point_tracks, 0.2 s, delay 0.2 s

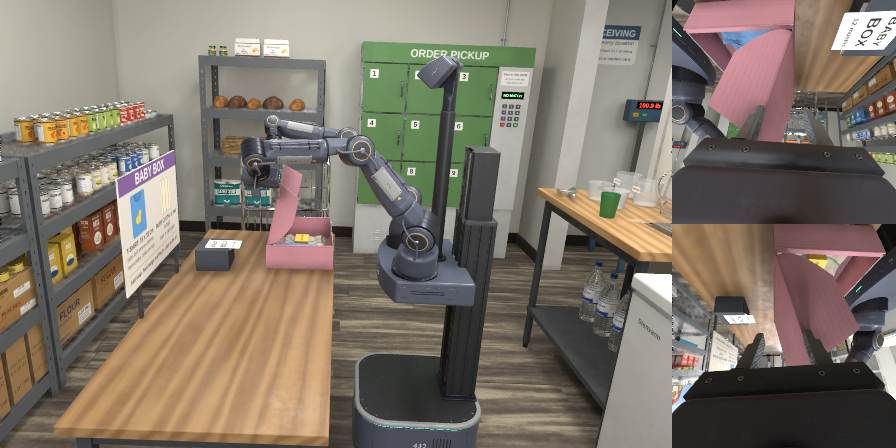R -234 -199 1956, 11 89 -45, 98 -2 19, 56. L -222 -98 1635, 6 47 88, -99 -6 10, 57. Base. Camera 666, 4 -95 -30
0: (273.0, 146.1, 2.010)
1: (264.7, 171.5, 1.949)
2: (284.4, 171.4, 1.963)
10: (259.2, 172.0, 1.529)
11: (254.8, 192.1, 1.639)
12: (278.0, 193.4, 1.631)
base: (0.000, 0.000, 0.000)

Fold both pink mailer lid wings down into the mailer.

0: (272.8, 146.4, 2.005)
1: (264.6, 171.9, 1.944)
2: (284.3, 171.8, 1.959)
10: (259.4, 171.9, 1.534)
11: (255.0, 191.7, 1.644)
12: (278.0, 193.2, 1.636)
